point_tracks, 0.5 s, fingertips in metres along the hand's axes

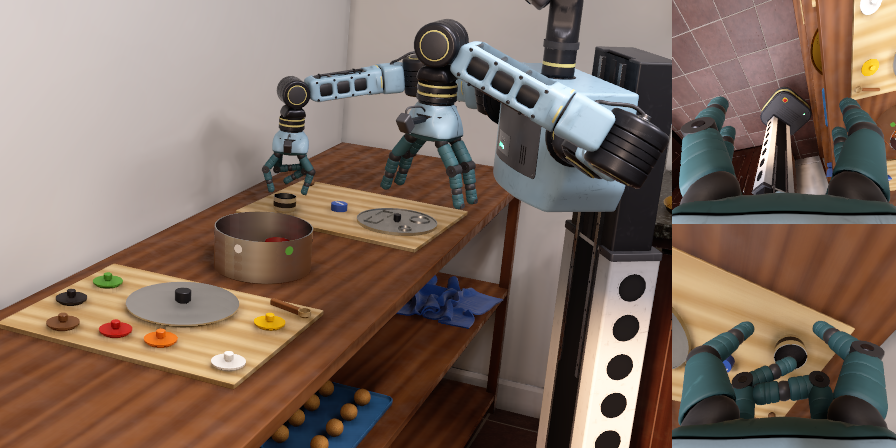R -111 -89 2457, -7 95 30, -100 -8 2, 60, tips 19 -39 131, 19 38 131, -19 -19 83, -19 6 118. L 141 -54 1605, -6 95 31, -78 -24 58, 112, tips 19 66 131, 19 -66 131, -19 -66 131, -19 66 131. Base. Camera 1536, 6 -95 -30
0: (290.2, 134.6, 2.421)
1: (304.5, 186.1, 2.456)
2: (270.3, 183.5, 2.458)
3 thumb: (0.019, -0.039, 0.131)
4 index: (0.019, 0.038, 0.131)
5 middle: (-0.019, -0.019, 0.083)
6 ring: (-0.019, 0.006, 0.118)
10: (434.5, 109.9, 1.568)
11: (392.6, 178.1, 1.643)
12: (464.3, 196.9, 1.566)
13 thumb: (0.019, 0.066, 0.131)
14 index: (0.019, -0.066, 0.131)
15 middle: (-0.019, -0.066, 0.131)
16 ring: (-0.019, 0.066, 0.131)
base: (0.000, 0.000, 0.000)

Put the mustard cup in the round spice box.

0: (292.9, 134.7, 2.487)
1: (302.9, 187.3, 2.501)
2: (277.5, 179.9, 2.547)
3 thumb: (0.019, -0.038, 0.130)
5 middle: (-0.019, -0.021, 0.086)
6 ring: (-0.019, 0.010, 0.116)
10: (434.5, 109.9, 1.568)
11: (392.6, 178.1, 1.643)
12: (464.3, 196.9, 1.567)
